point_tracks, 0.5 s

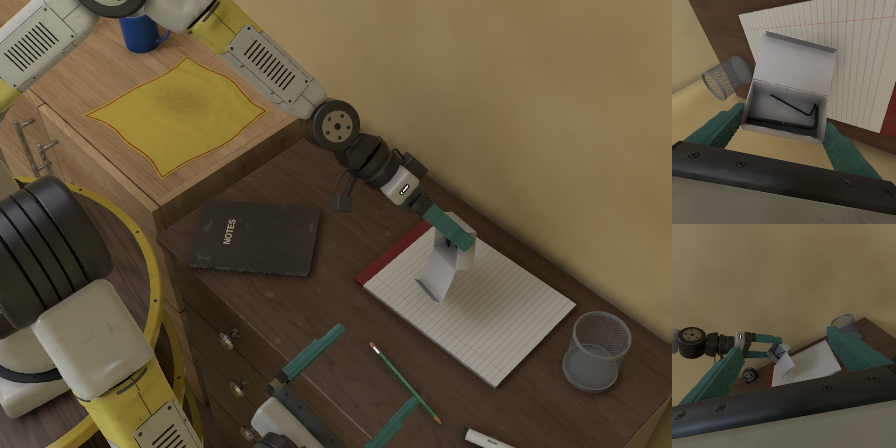R 40 174 1027, 65 -54 54, 71 68 -19, 110. L 176 8 1341, 72 58 39, -24 -32 91, 99. Camera 1165, -2 -65 -76
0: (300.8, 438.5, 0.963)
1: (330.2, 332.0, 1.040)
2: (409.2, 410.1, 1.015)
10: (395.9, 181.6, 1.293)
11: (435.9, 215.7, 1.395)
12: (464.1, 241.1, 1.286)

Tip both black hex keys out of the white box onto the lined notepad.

0: (300.9, 438.7, 0.963)
1: (330.1, 332.2, 1.040)
2: (409.3, 410.1, 1.015)
10: (402.6, 198.7, 1.281)
11: (445.6, 202.1, 1.389)
12: (467.4, 253.4, 1.311)
